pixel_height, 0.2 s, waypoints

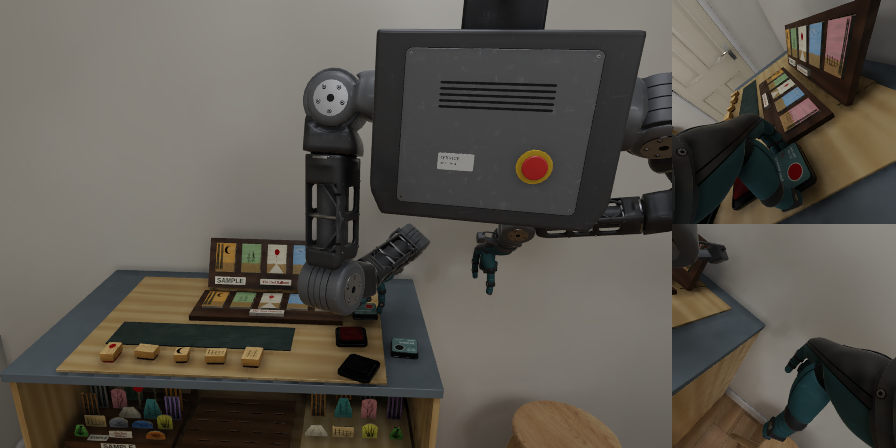R 390 529 1103, -1 100 -1, -10 1 100, 53, tips 15 0 124, 15 93 125, 6 44 74, -10 40 66. L 87 610 1094, -1 100 0, 100 1 1, 60, tips 15 -8 124, 23 -84 125, 6 -84 125, -10 -41 59. Base. Camera 652, 1 33 95, 100 -2 0

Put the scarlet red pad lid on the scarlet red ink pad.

R481280123500500500501t500500500m500501500r500500500 L360304063500500500486t500481498i500508500m500509499r500499498
